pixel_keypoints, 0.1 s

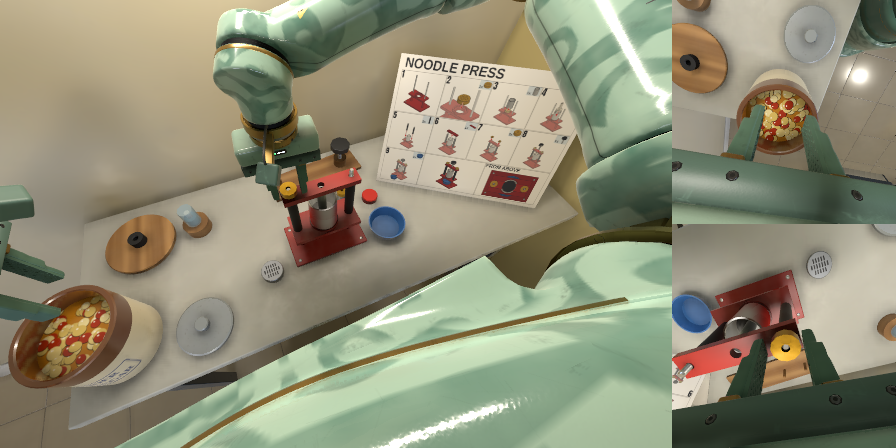R -81 -61 453, 1 50 87, -95 26 -14, 38. L -365 87 331, 0 50 87, 38 80 -46, 41. Base. Head -26 60. Camera 584, 0 -50 -87

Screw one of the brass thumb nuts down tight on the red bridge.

R438362502458443495447448507 L109547500 B500500500
